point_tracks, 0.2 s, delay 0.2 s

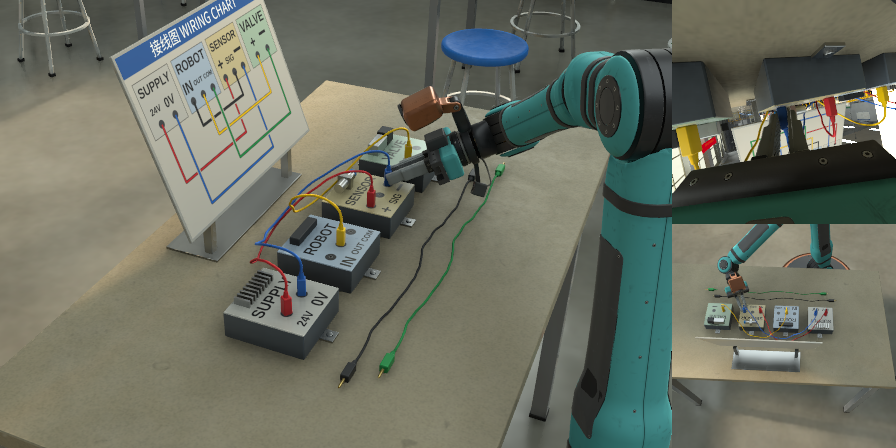R 103 -88 1556, -91 35 21, 2 54 -84, 12. Camera 835, 1 -84 -54
0: (455.3, 149.3, 1.531)
1: (391.6, 169.4, 1.569)
2: (392.9, 178.2, 1.542)

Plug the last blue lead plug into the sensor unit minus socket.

0: (455.6, 149.0, 1.530)
1: (391.7, 168.1, 1.573)
2: (393.4, 179.6, 1.538)
